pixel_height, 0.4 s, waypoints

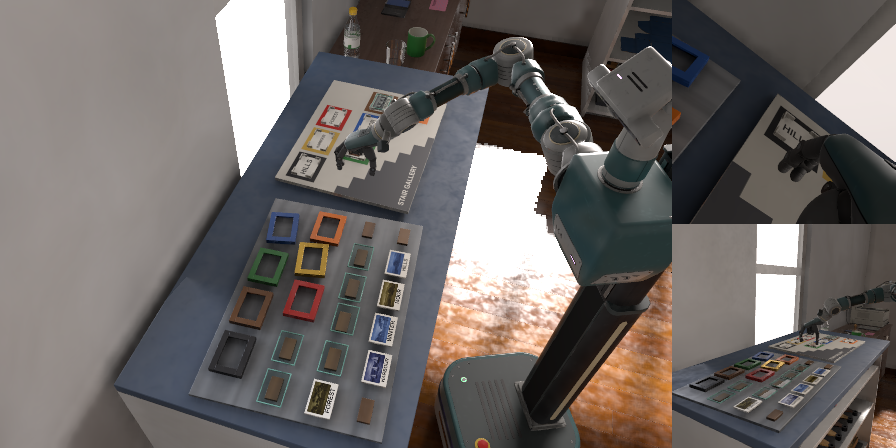R 69 1070 1151, -2 100 -2, -95 -1 32, 76, tips 15 1 125, 24 92 126, 6 92 125, -10 40 66, -22 39 59. Base. Camera 1144, 1 75 66, 100 -1 0

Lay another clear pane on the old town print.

R353206073501497500501t500500500i500500500m500500501r500500500l501500500 B500500500
